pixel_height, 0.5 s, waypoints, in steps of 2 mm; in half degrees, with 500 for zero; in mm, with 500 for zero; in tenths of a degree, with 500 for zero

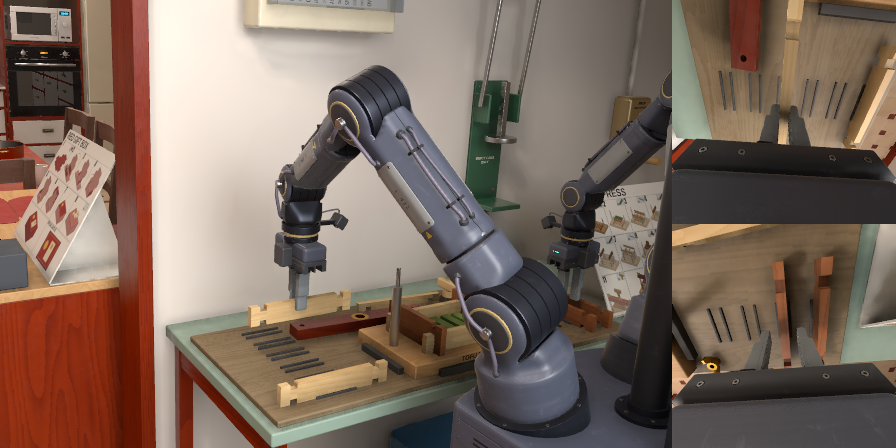R 529 533 1507, 0 100 0, 85 0 53, 33. L -47 485 1273, 0 100 1, 53 1 -85, 11. Base. Camera 1402, 1 25 97, 100 -5 0

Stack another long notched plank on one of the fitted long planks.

R567295434 L387275475500500500489 B500500500
